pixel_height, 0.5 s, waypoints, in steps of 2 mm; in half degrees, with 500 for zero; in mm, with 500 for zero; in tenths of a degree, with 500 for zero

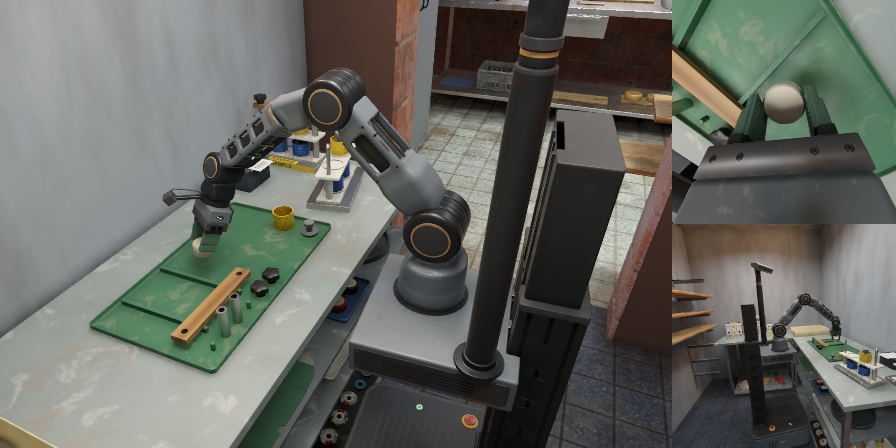R -330 679 976, -35 91 -21, -53 -1 85, 48. Base. Camera 1575, -1 55 84, 100 2 0

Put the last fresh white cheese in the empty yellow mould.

R260203455500504500499 B500500500
